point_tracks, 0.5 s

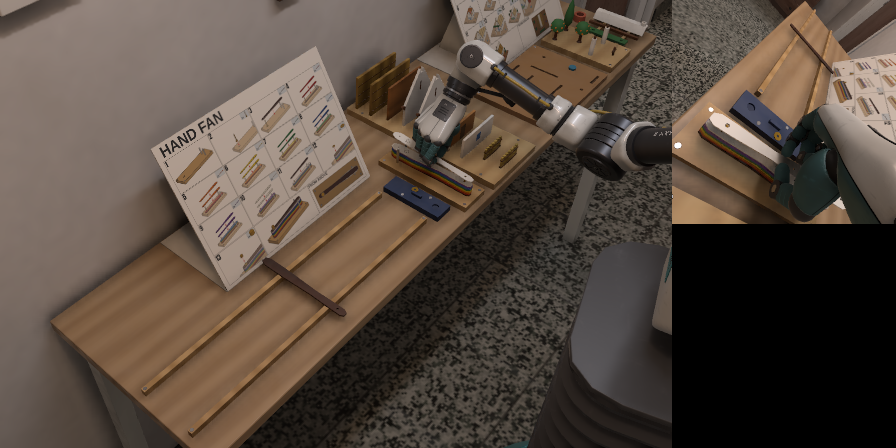R 206 -132 1566, -9 67 74, -64 53 -56, 2, tips 18 34 106, 18 58 108, 6 43 70, -10 41 62, -22 40 56. Base. Camera 1866, 0 -70 -72
0: (445.0, 115.6, 1.477)
1: (436.4, 157.5, 1.572)
2: (430.5, 162.6, 1.560)
3: (0.018, 0.034, 0.106)
4: (0.018, 0.058, 0.108)
5: (0.006, 0.043, 0.070)
6: (-0.010, 0.041, 0.062)
7: (-0.022, 0.040, 0.056)
base: (0.000, 0.000, 0.000)

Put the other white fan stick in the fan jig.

0: (443.9, 117.7, 1.483)
1: (435.5, 159.6, 1.577)
2: (430.0, 164.4, 1.565)
3: (0.017, 0.035, 0.105)
4: (0.019, 0.055, 0.107)
5: (0.006, 0.043, 0.071)
7: (-0.021, 0.040, 0.056)
